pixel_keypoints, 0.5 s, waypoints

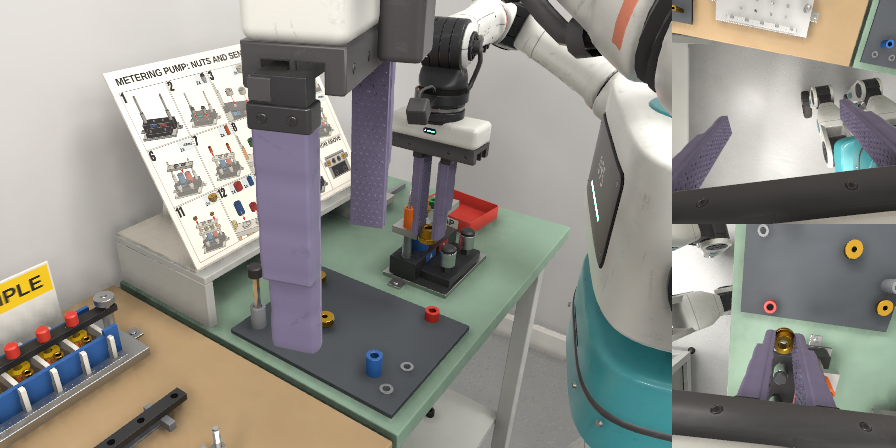R 134 5 843, -1 89 46, -80 -29 53, 20. L 2 20 354, 0 88 47, 31 -45 84, 128. Base. Camera 549, 0 -88 -47

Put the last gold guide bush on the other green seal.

R609327610607439611597434597 L503248500533472500457657499 B500500500
